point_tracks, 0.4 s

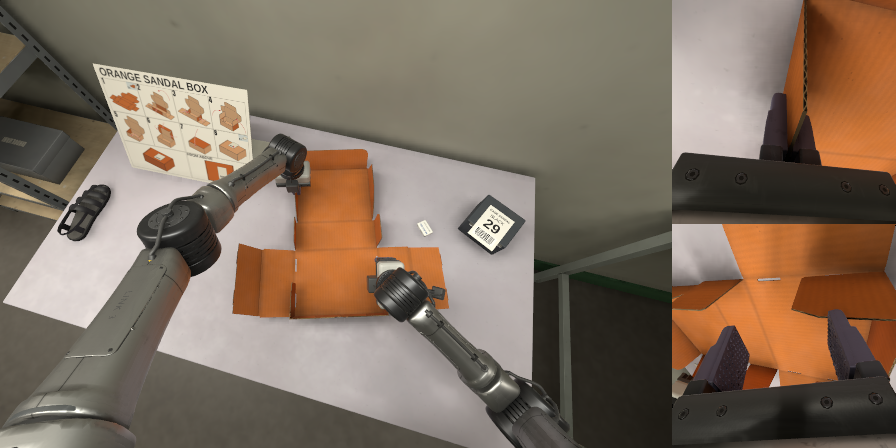R 115 129 689, -1 1 100, 2 100 -1, 73. L -119 -109 859, 0 37 93, 100 -3 1, 2. Base. Head 0 69. Camera 804, 0 -36 -93
0: (393.3, 287.0, 0.569)
1: (382.2, 257.2, 0.690)
2: (383.0, 295.9, 0.689)
10: (289.5, 164.3, 0.747)
11: (299.0, 186.5, 0.859)
12: (291.8, 186.7, 0.859)
base: (0.000, 0.000, 0.000)
head: (0.000, 1.200)

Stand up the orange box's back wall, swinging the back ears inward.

0: (391.8, 286.3, 0.579)
1: (381.4, 257.1, 0.700)
2: (382.3, 295.9, 0.698)
10: (287.7, 158.8, 0.727)
11: (297.4, 184.7, 0.835)
12: (290.5, 184.8, 0.835)
head: (-0.002, 1.199)
